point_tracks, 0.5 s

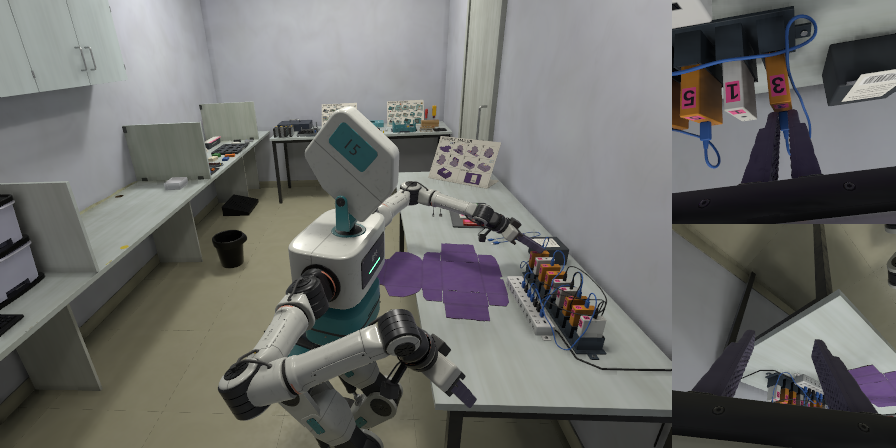R 242 335 811, 53 60 60, -53 -32 79, 70. L 767 91 1497, 86 49 14, 9 -41 91, 11. Base. Camera 860, -6 -91 -40
0: (430.3, 363.5, 0.739)
1: (470.5, 400.7, 0.775)
2: (437.0, 372.6, 0.846)
10: (512.1, 231.5, 1.481)
11: (535.8, 245.1, 1.512)
12: (538.9, 248.9, 1.483)
base: (0.000, 0.000, 0.000)

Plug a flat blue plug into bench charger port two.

0: (430.2, 363.6, 0.739)
1: (470.4, 400.9, 0.775)
2: (436.9, 372.7, 0.846)
10: (512.1, 231.3, 1.480)
11: (535.1, 244.0, 1.518)
12: (539.7, 249.6, 1.476)
